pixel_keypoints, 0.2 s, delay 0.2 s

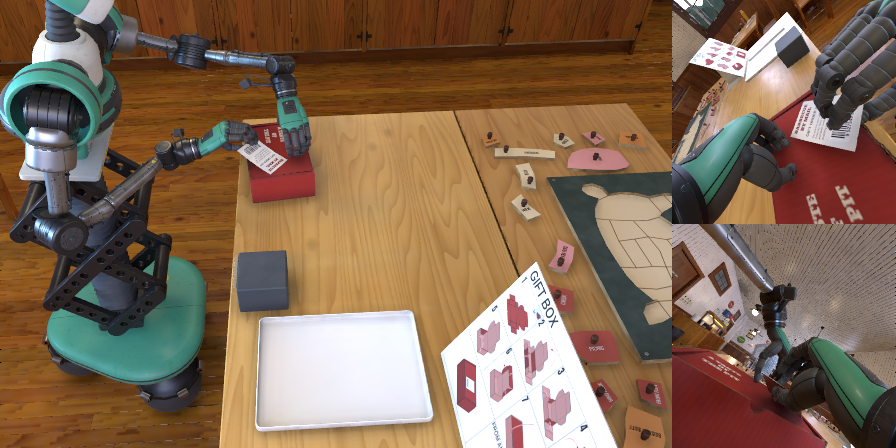R -231 -222 1710, 87 23 44, 45 -73 -51, 21, tips 15 29 125, 21 65 125, 4 65 125, -12 66 121, -28 68 110. L -127 -208 1736, 4 74 67, -26 -64 73, 29, tips 16 -27 123, 20 -69 125, 4 -72 125, -12 -73 121, -27 -75 109. Base. Camera 1892, -1 -75 -66

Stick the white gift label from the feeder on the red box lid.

R368356501407388502414366499t500499499i499500500m500499499r500500500l500500500 L449320495451368498455386494t500504501i500497501m500500500l500500500 B500500500
